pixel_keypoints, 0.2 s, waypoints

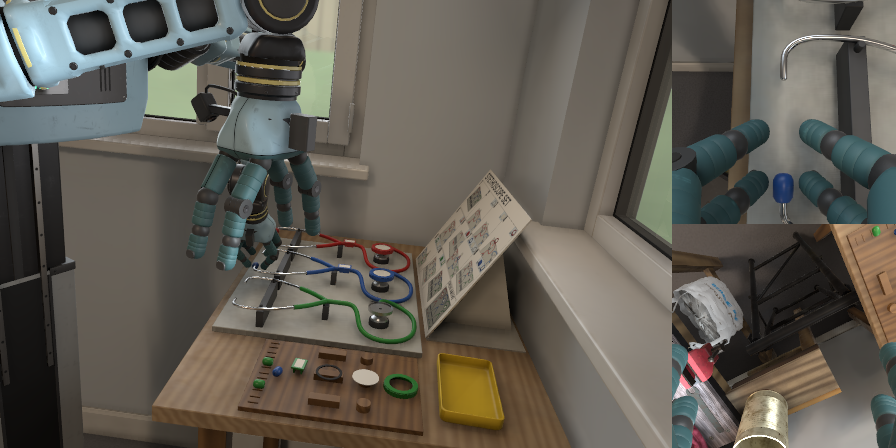R -76 9 552, -10 95 31, 54 -21 81, 112, tips 19 -66 131, 19 66 131, -19 66 131, -19 -66 131. L -174 73 1239, -4 69 72, 99 12 -6, 17, tips 19 17 131, 19 -17 131, -19 -18 131, -19 18 131. Base. Camera 522, 9 -95 -31

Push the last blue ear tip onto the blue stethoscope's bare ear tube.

R430331499375539499463493499 L418474483431533484411529485t500500500i500500500m500501500r500500500 B500500500
